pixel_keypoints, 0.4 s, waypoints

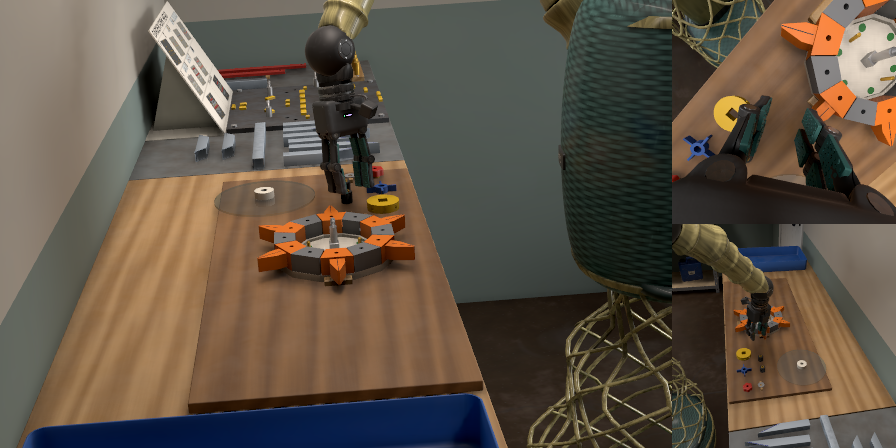R 25 -78 1883, 16 97 20, -86 23 -45, 43. Camera 704, -6 -93 -36

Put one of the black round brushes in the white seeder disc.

R505333532525426533492429548
